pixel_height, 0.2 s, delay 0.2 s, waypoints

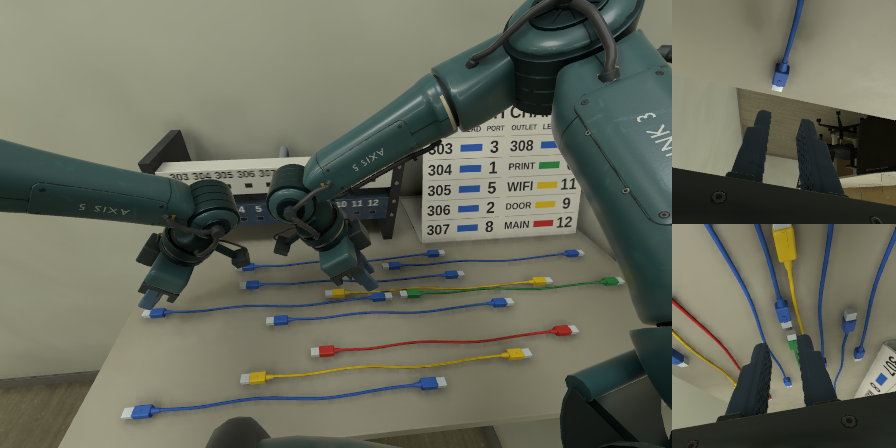R 56 373 318, 53 84 6, -10 0 99, 23. L -298 374 281, -65 76 -7, 9 -2 -100, 23. Base. Head -17 39. Camera 445, 0 63 78, 100 0 0

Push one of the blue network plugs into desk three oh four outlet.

R367276069500500500490 L153293069501499499500 B499500500 E503499
